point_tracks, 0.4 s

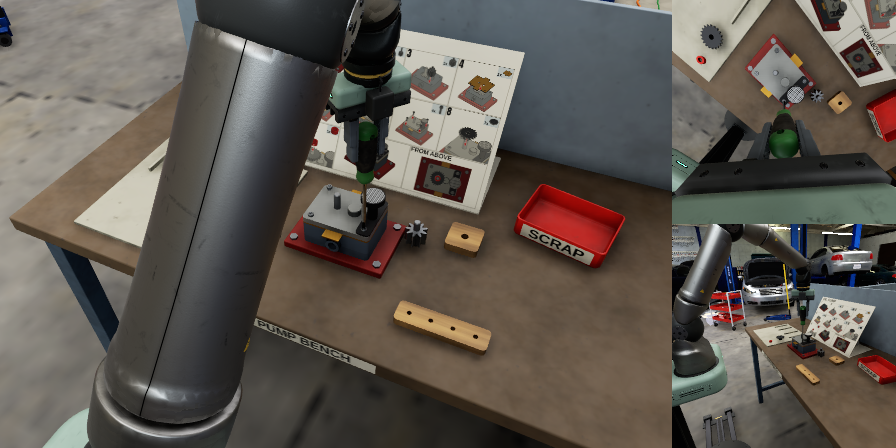R 44 -111 816, 1 71 70, 90 -31 30, 33. Camera 741, -1 -71 -70
0: (366.9, 73.6, 0.732)
1: (348.7, 152.1, 0.808)
2: (380.5, 142.4, 0.824)

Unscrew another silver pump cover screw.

0: (366.9, 77.8, 0.736)
1: (358.6, 152.3, 0.817)
2: (370.9, 148.9, 0.823)
